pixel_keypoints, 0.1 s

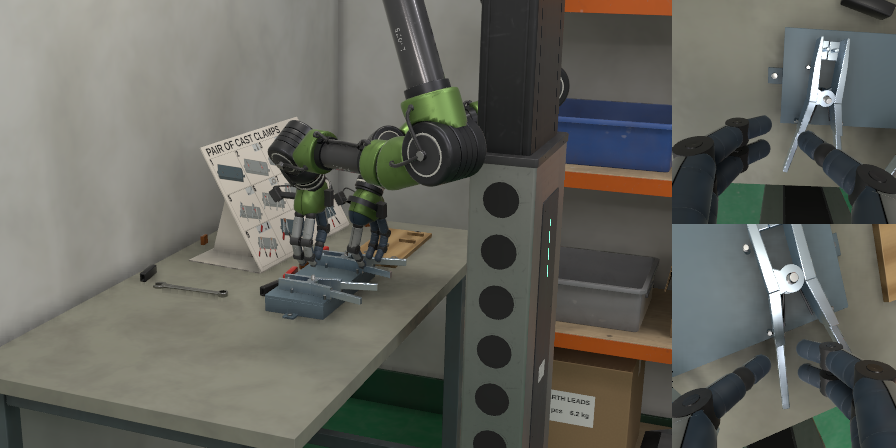R 66 68 2192, 4 90 44, 61 -37 70, 22, tips 0 -20 146, 12 19 146, -12 19 146. L -45 59 2024, 0 96 28, 42 -26 87, 22, tips 0 21 146, 12 -19 147, -12 -19 146. Base. Camera 1549, 0 -96 -28

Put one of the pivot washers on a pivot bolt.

R529451497526536498537526496t500500500i500500500m500500500 L475454500t500500500i500500499m500499500 B500500500
